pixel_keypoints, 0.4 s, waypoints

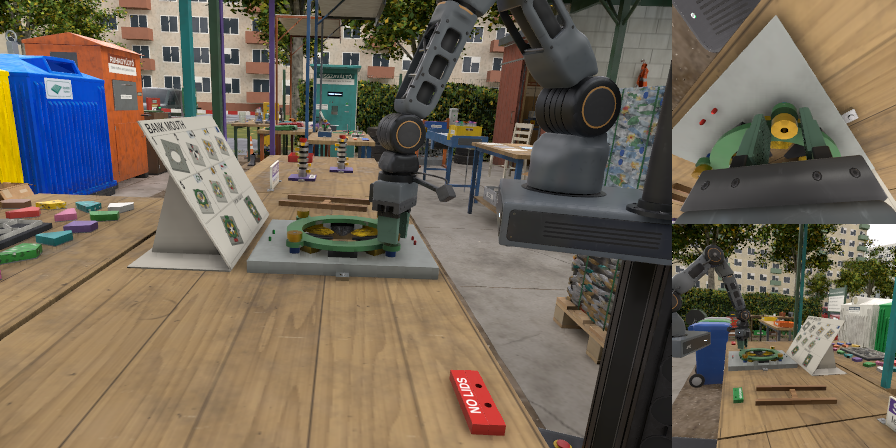R 109 18 841, -4 96 26, -49 21 -85, 38. Base. Camera 302, 3 -96 -26

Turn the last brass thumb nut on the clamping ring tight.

R560419500555509495556517505 B500500500
